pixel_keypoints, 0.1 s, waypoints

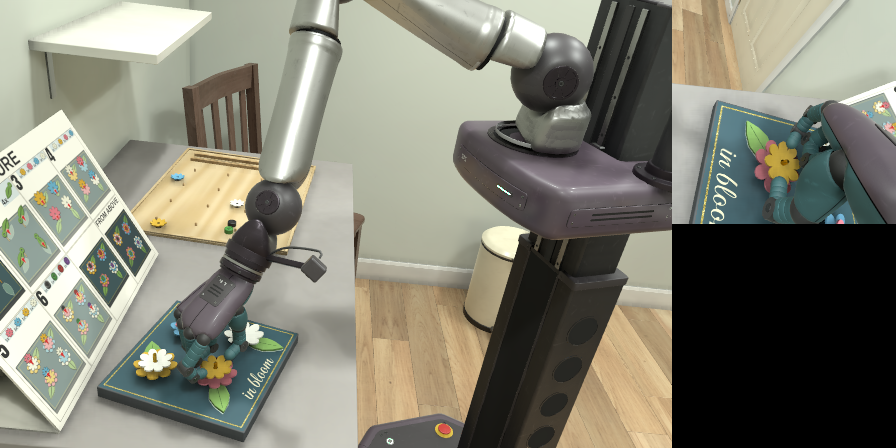R -165 198 797, -11 87 47, -62 31 -72, 20, tips 17 22 106, 17 71 108, 6 44 66, -10 42 58, -22 40 53. Base. Camera 1429, 11 -87 -48

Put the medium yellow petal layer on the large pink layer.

R380612503391707504365731500t500497500i500502500m500500501r500500501l501500500 B500500500
